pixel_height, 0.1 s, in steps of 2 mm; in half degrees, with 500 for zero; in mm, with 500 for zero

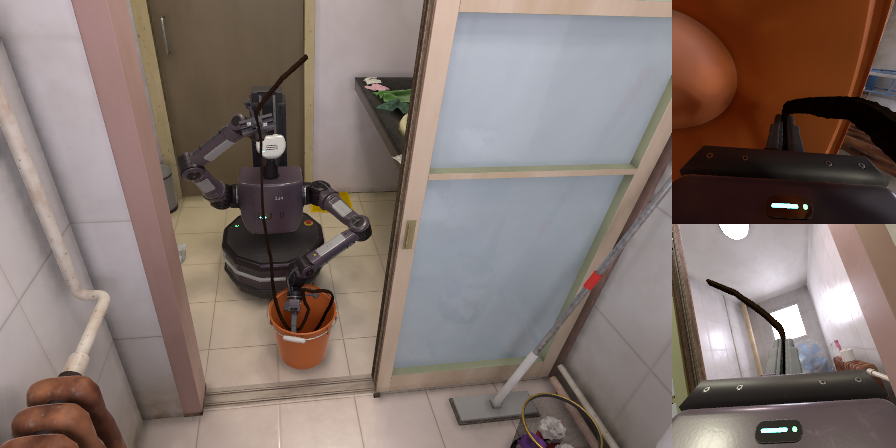R -225 498 1286, 14 -51 -85, -94 20 -27, 4. L -116 1357 1211, 1 66 -75, 2 -75 -66, 4. Camera 1556, 2 56 83, 100 -4 0

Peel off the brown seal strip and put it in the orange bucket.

R261124522502503502497 L291330091509511498497
